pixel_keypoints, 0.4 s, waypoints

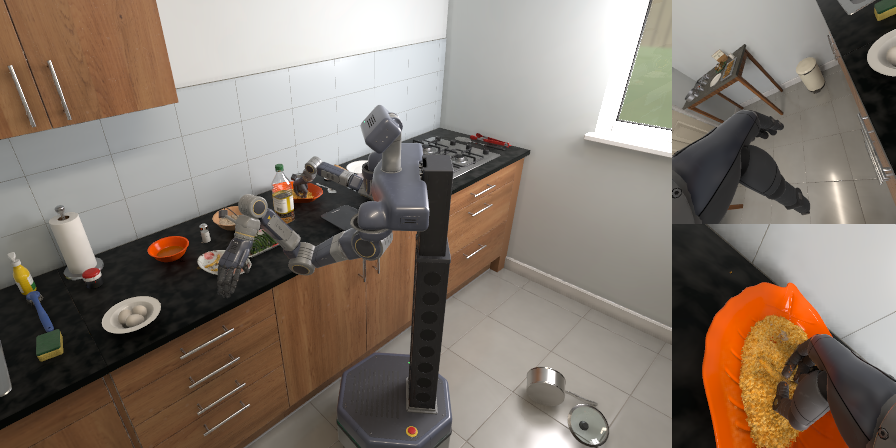R -180 -133 2222, 5 87 49, -64 -35 68, 0, tips 17 35 106, 19 55 108, 7 43 72, -10 41 64, -21 39 57. L -310 173 1321, 3 86 52, 48 -47 74, 96, tips 15 12 123, 21 -106 124, 4 -106 125, -13 -107 122, -28 -104 102. Base. Camera 982, -4 -87 -50

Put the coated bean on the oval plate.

R462429496465462496463460496t501505498i501496498m500500495r500500496l501501497 L392534500410567500385599500 B500500500
